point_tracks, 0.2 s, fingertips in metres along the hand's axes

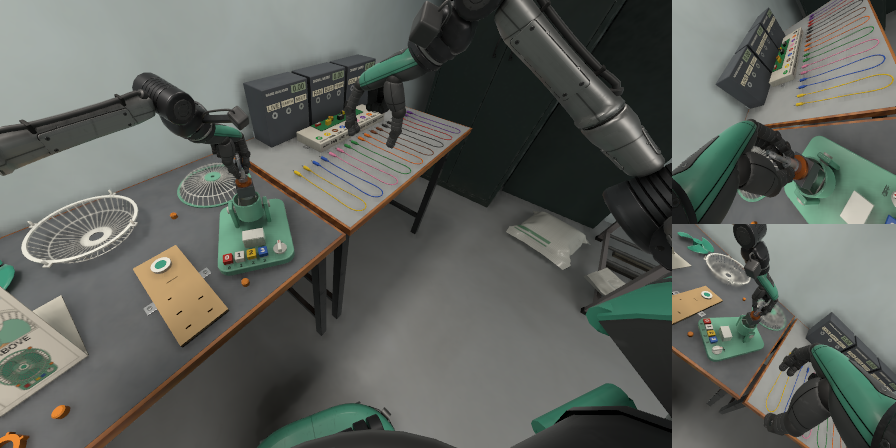R 66 -165 439, -3 69 73, -80 -46 40, 62, tips 15 8 125, 24 85 126, 7 86 126, -10 40 66, -21 39 59. L -231 -124 573, -3 69 72, -15 71 -69, 3, tips 15 -38 124, 25 -61 126, 6 -52 124, -10 -43 56, -22 -42 51. Base. Camera 530, 3 -69 -72
0: (382.4, 53.3, 0.351)
1: (391.2, 139.5, 0.422)
2: (352.3, 125.6, 0.455)
3 thumb: (0.015, 0.008, 0.125)
4 index: (0.024, 0.085, 0.126)
5 middle: (0.007, 0.086, 0.126)
6 ring: (-0.010, 0.040, 0.066)
7 little: (-0.021, 0.039, 0.059)
10: (222.2, 120.1, 0.487)
11: (235.4, 173.4, 0.565)
12: (239.7, 167.9, 0.581)
13 thumb: (0.015, -0.038, 0.124)
14 index: (0.025, -0.061, 0.126)
15 middle: (0.006, -0.052, 0.124)
16 ring: (-0.010, -0.043, 0.056)
17 little: (-0.022, -0.042, 0.051)
base: (0.000, 0.000, 0.000)

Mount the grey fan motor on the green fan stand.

0: (382.5, 53.1, 0.351)
1: (391.2, 139.5, 0.422)
2: (352.4, 125.6, 0.454)
3 thumb: (0.015, 0.008, 0.124)
4 index: (0.024, 0.086, 0.126)
6 ring: (-0.010, 0.041, 0.066)
10: (219.1, 119.8, 0.484)
11: (233.5, 172.8, 0.564)
12: (237.9, 168.1, 0.578)
13 thumb: (0.017, -0.055, 0.117)
14 index: (0.022, -0.046, 0.120)
15 middle: (0.006, -0.050, 0.123)
16 ring: (-0.011, -0.043, 0.056)
